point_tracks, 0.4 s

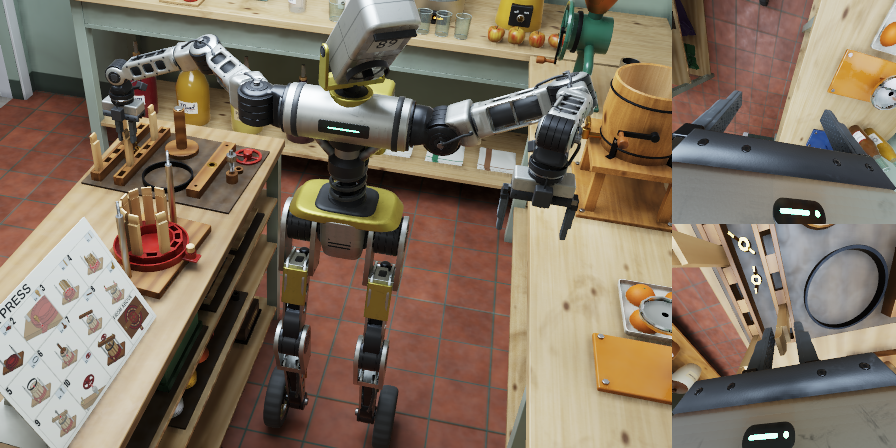R -617 -257 2199, -6 80 60, 96 20 -18, 28. L 379 6 1440, -5 80 60, 98 16 -13, 110. Base. Camera 1273, 5 -80 -60
0: (121.7, 99.9, 2.127)
1: (119.0, 134.8, 2.203)
2: (133.8, 137.8, 2.195)
10: (544.1, 174.4, 1.368)
11: (564.6, 231.9, 1.431)
12: (496.7, 220.8, 1.448)
base: (0.000, 0.000, 0.000)

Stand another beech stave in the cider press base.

0: (122.5, 106.0, 2.139)
1: (119.8, 140.4, 2.215)
2: (134.5, 143.4, 2.207)
10: (544.2, 174.5, 1.368)
11: (564.6, 232.0, 1.431)
12: (496.7, 220.9, 1.448)
